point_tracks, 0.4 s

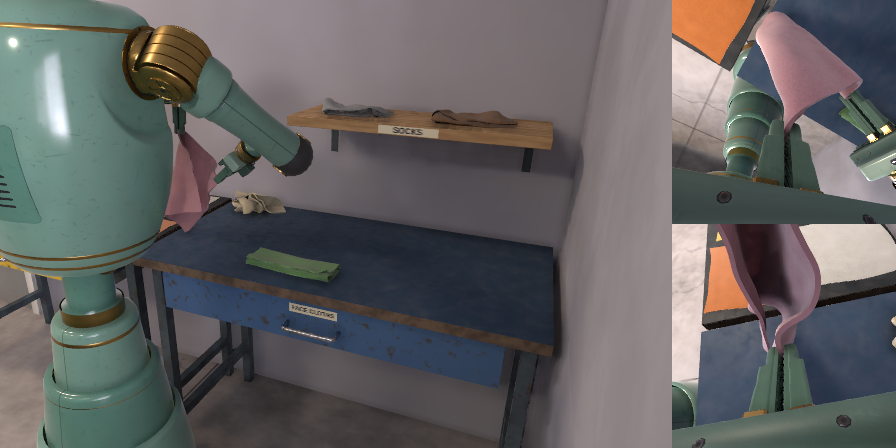R -335 -131 1465, -69 48 54, 39 -39 84, 3. L -440 -265 1435, -1 100 10, 100 1 0, 3. Base. Camera 1390, 2 -93 -36
0: (243.3, 154.1, 1.401)
1: (216.3, 178.6, 1.456)
2: (220.9, 176.1, 1.475)
10: (177.7, 85.2, 1.423)
11: (182.7, 128.8, 1.435)
12: (174.5, 128.7, 1.435)
base: (0.000, 0.000, 0.000)

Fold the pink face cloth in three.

0: (244.8, 146.9, 1.386)
1: (220.2, 175.0, 1.443)
2: (225.0, 172.2, 1.463)
10: (180.3, 86.0, 1.422)
11: (182.6, 129.9, 1.436)
12: (174.9, 129.3, 1.442)
